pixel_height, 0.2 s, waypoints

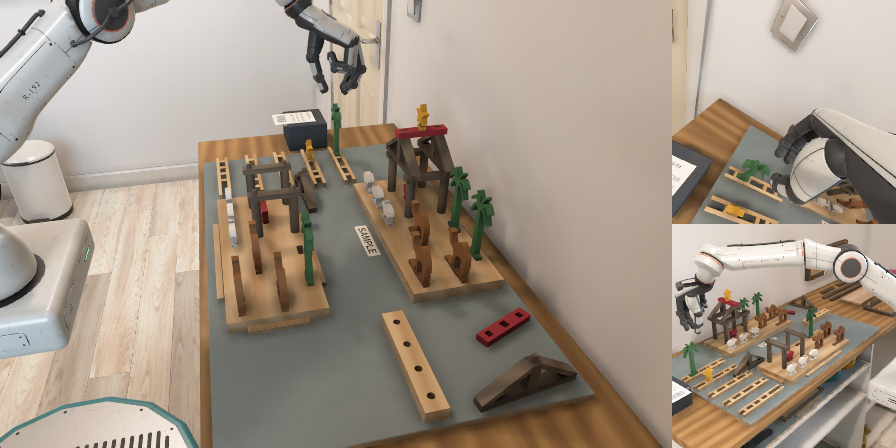R -8 411 1255, 0 100 -2, 99 1 13, 28, tips 22 42 177, 34 91 178, 9 91 178, -14 57 94, -30 55 84. Base. Camera 630, -1 54 84, 100 1 0

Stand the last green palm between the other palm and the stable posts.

R335093190503488499499t500500500i500500500m500500500r500500500l500500500 B500500500
